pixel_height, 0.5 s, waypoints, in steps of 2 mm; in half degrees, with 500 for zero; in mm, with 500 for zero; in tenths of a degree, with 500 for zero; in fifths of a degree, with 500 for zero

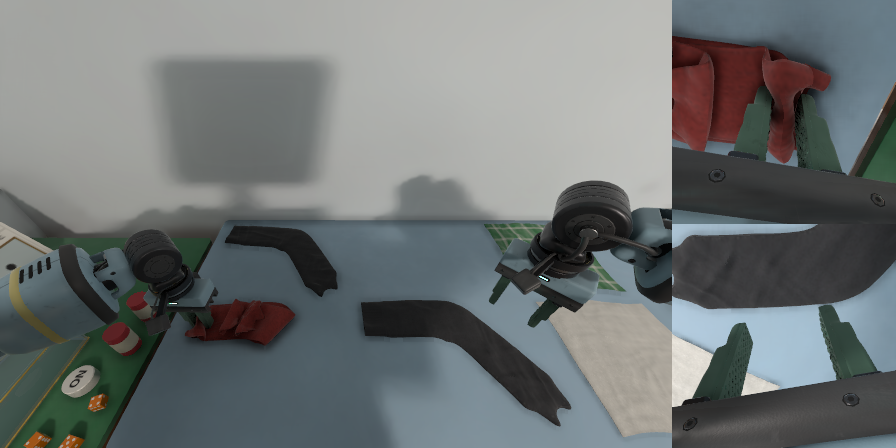R 318 405 251, 0 100 0, -72 0 70, 54. L -294 521 289, 5 100 -1, -100 5 5, 19. Base. Head 0 40. Camera 1337, 0 64 77, 100 0 0

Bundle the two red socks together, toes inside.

R513306466 L204321406500501500486 B500500500
